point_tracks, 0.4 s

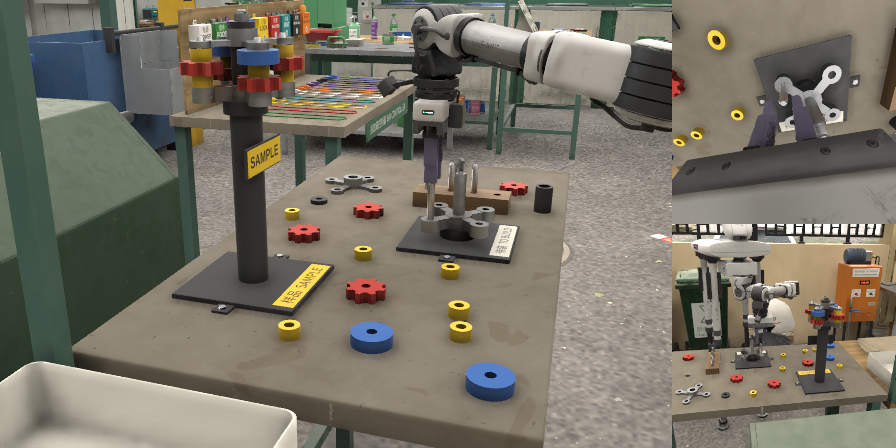R 154 -81 1126, 1 95 33, 32 -31 90, 21. Base. Camera 1265, 0 -94 -33
0: (434.7, 96.7, 1.087)
1: (429.2, 175.4, 1.107)
2: (434.2, 169.1, 1.144)
base: (0.000, 0.000, 0.000)

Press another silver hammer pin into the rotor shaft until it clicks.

0: (448.5, 56.4, 1.115)
1: (442.2, 134.6, 1.130)
2: (448.1, 128.3, 1.178)
